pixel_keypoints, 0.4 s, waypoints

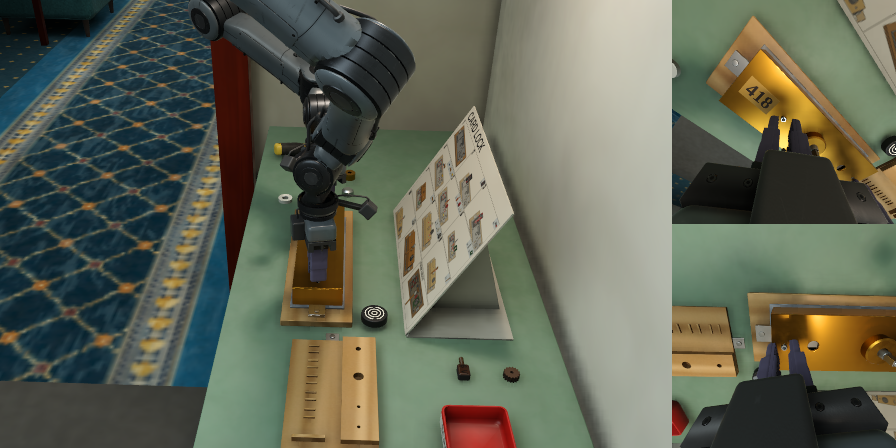R -34 84 1276, -2 84 54, -19 -53 82, 16. L -27 -33 1437, -2 84 54, 55 46 -70, 16. Base. Camera 849, 2 -84 -54

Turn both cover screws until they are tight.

R481483500 L486398501493479505478472497 B500500500
